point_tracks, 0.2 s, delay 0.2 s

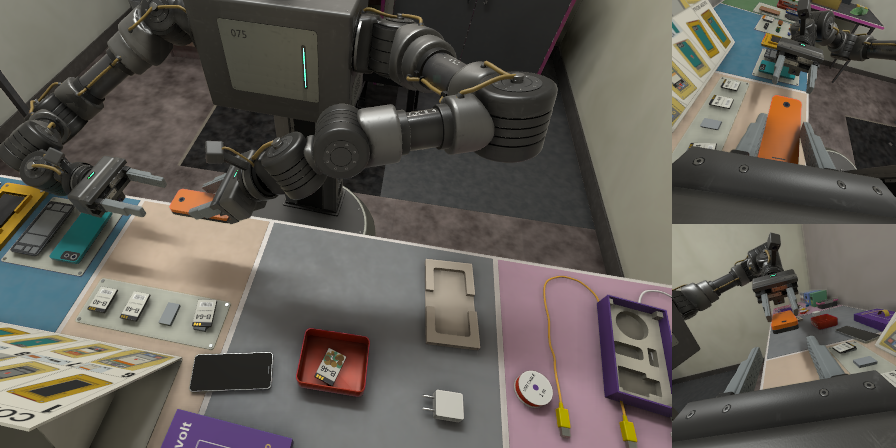R -345 -52 712, 96 21 -16, -26 77 -58, 62. L -227 -41 669, -81 20 55, 20 -79 58, 47. Base. Camera 670, 1 -60 -80
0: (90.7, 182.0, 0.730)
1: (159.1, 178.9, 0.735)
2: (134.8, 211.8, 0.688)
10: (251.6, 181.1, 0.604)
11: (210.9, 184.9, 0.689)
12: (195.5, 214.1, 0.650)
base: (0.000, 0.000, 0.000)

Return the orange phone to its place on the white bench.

0: (76.6, 178.9, 0.734)
1: (144.8, 175.7, 0.740)
2: (119.7, 208.2, 0.692)
10: (314.9, 186.1, 0.614)
11: (258.8, 203.3, 0.679)
12: (257.9, 229.8, 0.646)
base: (0.000, 0.000, 0.001)
